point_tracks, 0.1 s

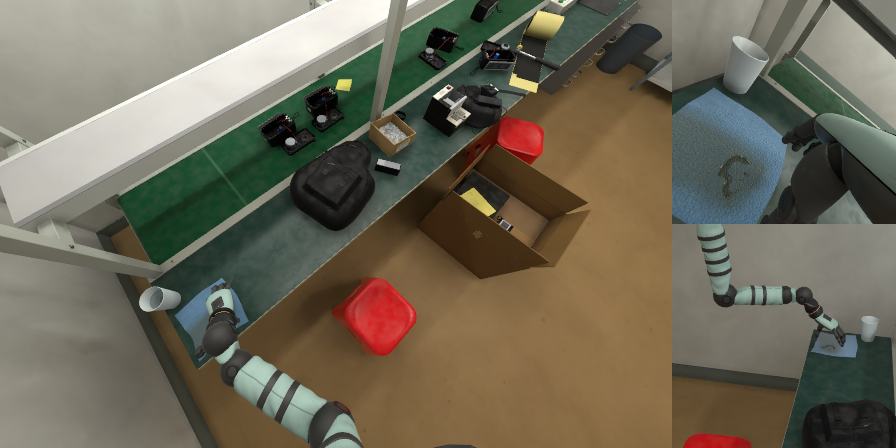R -367 277 758, -1 35 94, -66 -71 26, 96, tips 15 -12 123, 26 106 124, 5 106 125, -16 106 122, -40 102 103. Base. Camera 1622, 0 -36 -93
0: (208.4, 304.5, 0.646)
1: (235.9, 318.9, 0.743)
2: (217.7, 291.4, 0.773)
3: (0.015, -0.012, 0.123)
4: (0.026, 0.106, 0.124)
5: (0.005, 0.106, 0.125)
6: (-0.016, 0.106, 0.122)
7: (-0.040, 0.102, 0.103)
base: (0.000, 0.000, 0.000)

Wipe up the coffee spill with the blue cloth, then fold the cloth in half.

0: (207.9, 304.2, 0.649)
1: (235.3, 318.7, 0.746)
2: (217.4, 291.0, 0.776)
3: (0.015, -0.013, 0.123)
4: (0.026, 0.105, 0.124)
5: (0.005, 0.107, 0.125)
